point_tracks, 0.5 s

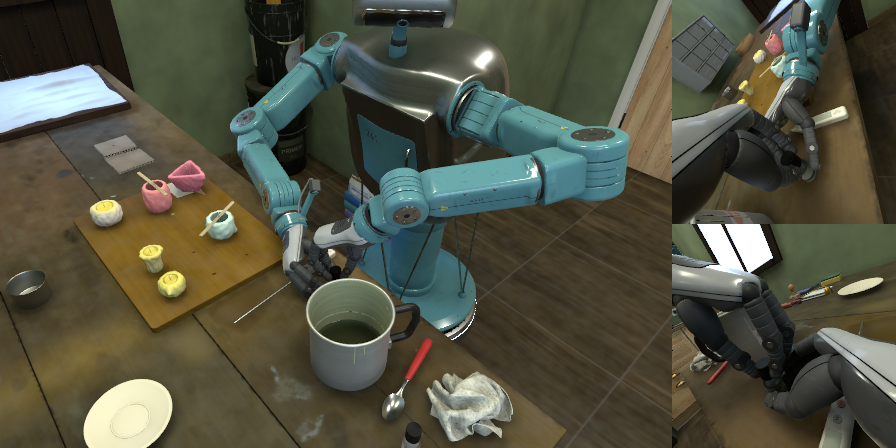R -4 112 881, 79 61 -8, -49 54 -69, 19, tips 15 29 124, 25 62 125, 7 62 126. L 0 87 857, -1 78 63, 97 17 -19, 12, tips 15 -32 125, 24 -60 126, 6 -59 125. Camera 656, 1 -78 -62
0: (282.1, 243.8, 0.891)
1: (337.7, 277.5, 0.894)
2: (327.3, 290.5, 0.868)
3: (0.015, 0.029, 0.124)
4: (0.025, 0.062, 0.125)
5: (0.007, 0.062, 0.126)
10: (336.0, 218.7, 0.782)
11: (343.7, 273.0, 0.854)
12: (326.3, 269.5, 0.861)
13: (0.015, -0.032, 0.125)
14: (0.024, -0.060, 0.126)
15: (0.006, -0.059, 0.125)

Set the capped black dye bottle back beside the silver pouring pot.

0: (282.2, 243.9, 0.891)
1: (340.3, 274.4, 0.901)
2: (324.8, 294.0, 0.861)
3: (0.015, 0.019, 0.124)
4: (0.024, 0.074, 0.125)
5: (0.007, 0.075, 0.125)
10: (336.1, 218.7, 0.782)
11: (340.4, 272.3, 0.855)
12: (329.6, 270.2, 0.859)
13: (0.017, -0.045, 0.121)
14: (0.023, -0.053, 0.124)
15: (0.006, -0.056, 0.124)
